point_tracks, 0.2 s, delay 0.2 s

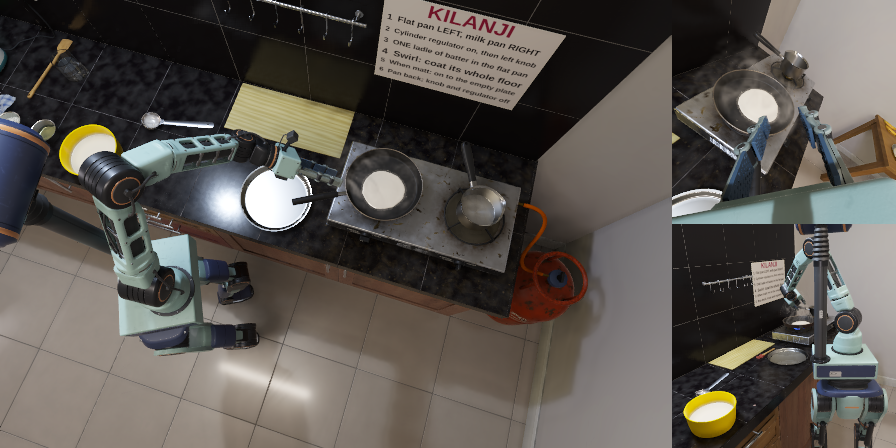R -11 -139 1209, 86 24 44, 27 52 -81, 50. Base. Camera 2244, 0 -29 -96
0: (294.4, 163.4, 1.156)
1: (328.3, 170.7, 1.238)
2: (334.6, 180.9, 1.181)
base: (0.000, 0.000, 0.000)

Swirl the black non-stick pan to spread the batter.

0: (295.4, 164.3, 1.179)
1: (328.6, 171.4, 1.260)
2: (334.9, 181.4, 1.204)
